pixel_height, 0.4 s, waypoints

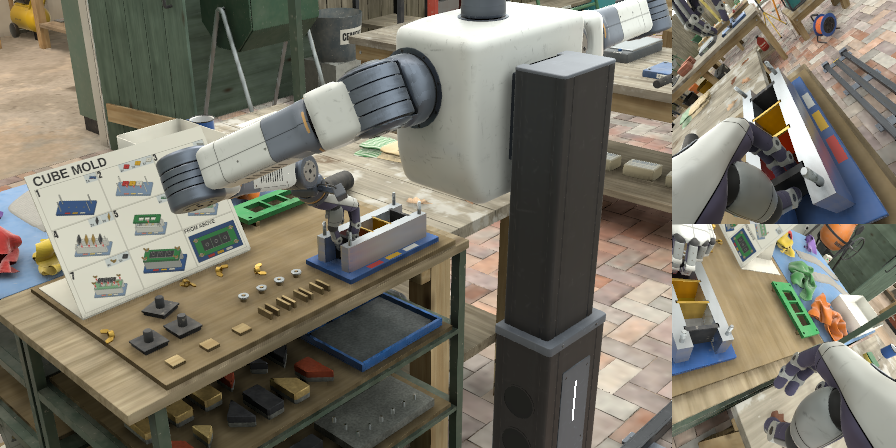R 232 666 1903, -1 100 -1, -99 -1 17, 32, tips 15 24 124, 24 71 125, 6 71 125, -10 40 66, -21 40 59. L -12 788 1659, 5 100 4, -69 6 -72, 12, tips 15 -31 125, 24 -58 126, 7 -59 125, -10 -43 56, -22 -42 51. Base. Camera 861, -2 41 91, 100 4 0

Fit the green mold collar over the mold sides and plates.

R398157161502522504502t499498500i500499500m500499500r500500500l500500500 L335220128499493501512t500504500i499491499m500492500r500502506l501502506 B500500500
